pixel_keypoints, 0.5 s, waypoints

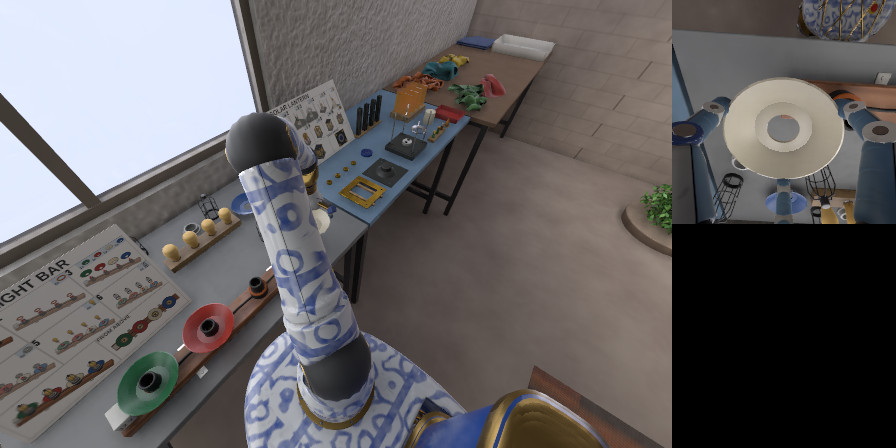R -85 -6 888, 0 64 77, -91 32 -27, 121, tips 0 -71 147, 57 32 147, -59 34 146. Base. Camera 1601, 0 -65 -76

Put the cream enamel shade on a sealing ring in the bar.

R421511337451540354408561353t500506501i492496501m508494501 B500500500
